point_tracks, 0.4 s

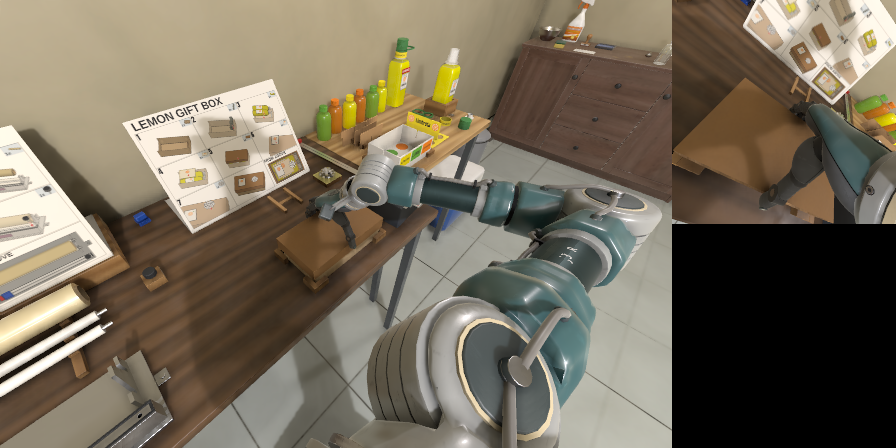R -14 16 684, 1 72 70, -70 -49 51, 96, tips 15 -26 115, 22 121 115, 4 121 117, -12 121 112, -28 112 97. Base. Head -56 45. Camera 560, 0 -70 -71
0: (328.2, 190.8, 0.600)
1: (346.5, 242.1, 0.654)
2: (313.8, 218.2, 0.714)
3: (0.015, -0.026, 0.115)
4: (0.022, 0.121, 0.115)
5: (0.004, 0.121, 0.117)
6: (-0.012, 0.121, 0.112)
7: (-0.028, 0.112, 0.097)
base: (0.000, 0.000, 0.000)
head: (-0.983, 0.790)

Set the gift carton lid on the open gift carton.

0: (328.2, 191.3, 0.601)
1: (346.6, 242.5, 0.655)
2: (313.9, 218.7, 0.715)
3: (0.015, -0.021, 0.117)
4: (0.022, 0.116, 0.117)
5: (0.004, 0.118, 0.117)
6: (-0.012, 0.120, 0.113)
head: (-0.981, 0.790)
